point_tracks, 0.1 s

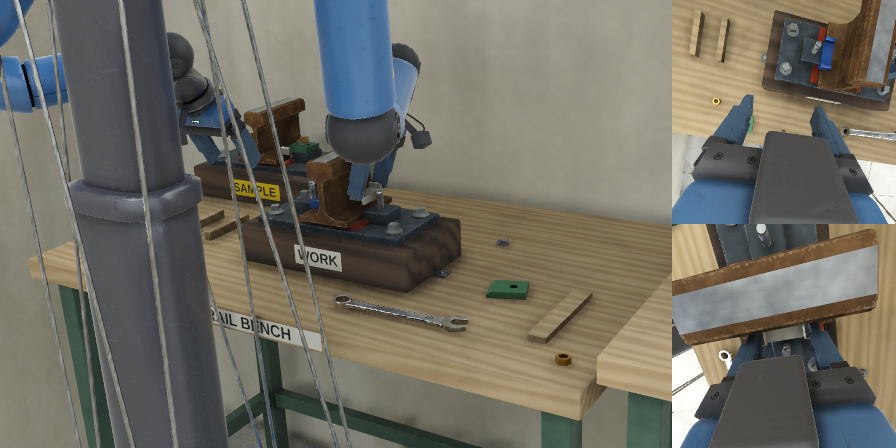R 56 -68 1651, -19 84 50, 59 -31 75, 65. L -178 -116 1614, 36 64 68, 82 12 -55, 80. Base. Camera 631, -8 -94 -33
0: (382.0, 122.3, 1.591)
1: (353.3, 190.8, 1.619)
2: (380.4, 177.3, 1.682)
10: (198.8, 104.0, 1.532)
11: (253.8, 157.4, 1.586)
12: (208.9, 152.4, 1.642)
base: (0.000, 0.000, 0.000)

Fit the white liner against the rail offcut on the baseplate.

0: (381.8, 123.0, 1.591)
1: (354.7, 190.8, 1.622)
2: (378.9, 178.7, 1.679)
10: (198.9, 104.0, 1.532)
11: (253.8, 157.4, 1.586)
12: (209.0, 152.4, 1.642)
